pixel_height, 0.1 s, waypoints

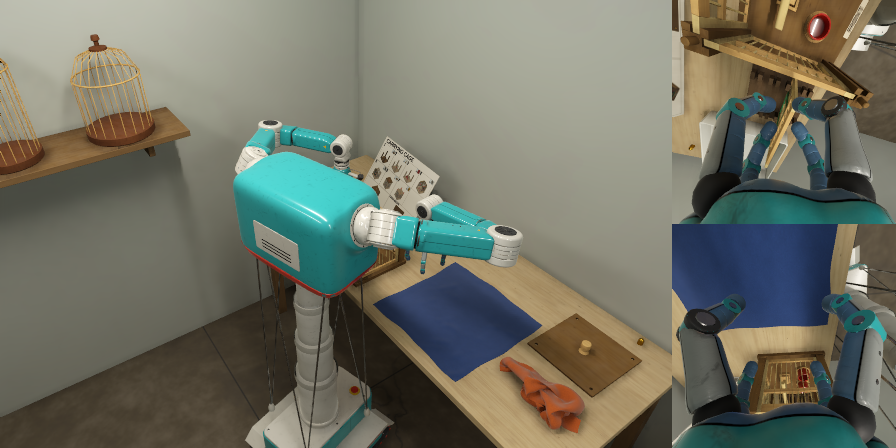R 276 1118 1318, 1 100 0, -96 1 28, 100, tips 0 -57 123, 56 0 123, 0 56 123, -56 0 123. L 1 1103 1720, 0 100 2, 14 2 -99, 27, tips 0 21 123, 20 0 123, 0 -20 123, -21 0 123. Base. Camera 1353, -1 59 81, 100 2 0

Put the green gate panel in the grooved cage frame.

R424259235500500500501t500500500i500500500m500500500r500500500 L339192249500484500499t500500500i500500500m500500500r500500500 B500500500
